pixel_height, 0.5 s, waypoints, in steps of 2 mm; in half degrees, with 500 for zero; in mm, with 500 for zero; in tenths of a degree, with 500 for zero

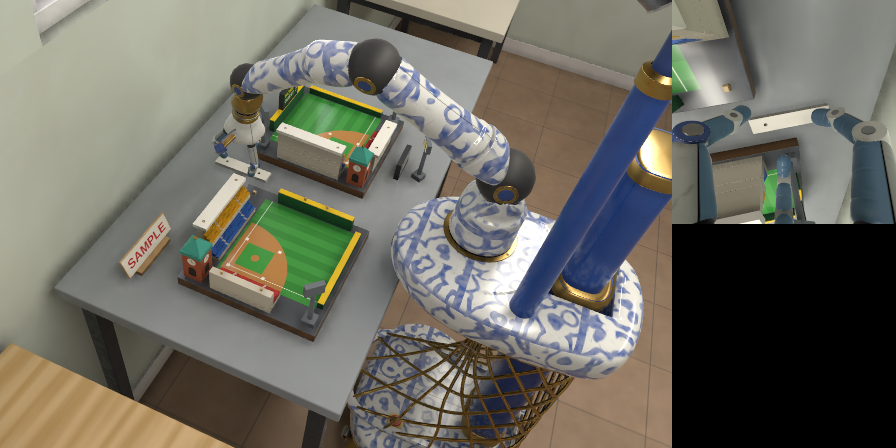R -107 1034 1118, -5 99 16, -48 -17 86, 72, tips 0 -50 147, 37 21 145, -34 20 142. Base. Camera 1934, 9 74 66, 99 -12 0

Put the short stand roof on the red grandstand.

R238153444482594501477t500514498i487493489m510494493 B500500500
